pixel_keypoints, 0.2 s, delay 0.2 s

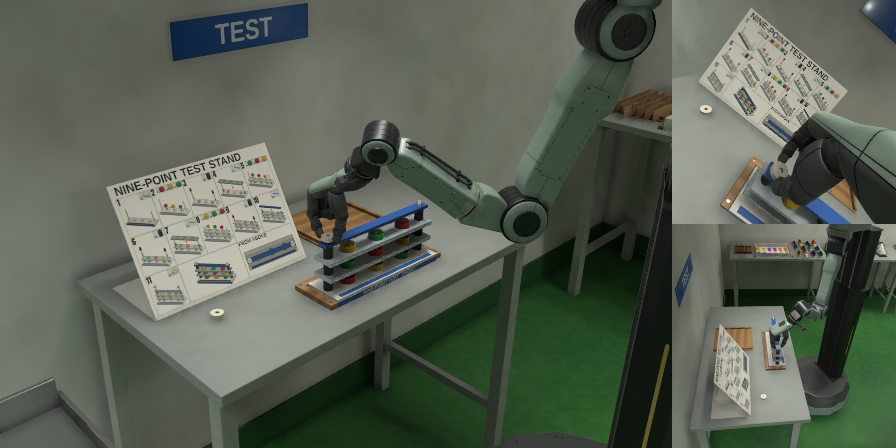R -16 19 1604, 0 90 43, -71 -30 63, 11, tips 15 35 149, 24 78 150, 8 53 84, -14 50 75. Base. Camera 863, 0 -90 -43

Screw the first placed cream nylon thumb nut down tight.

R491435500498516498486508501t504496499i497505499m500500500r500500500
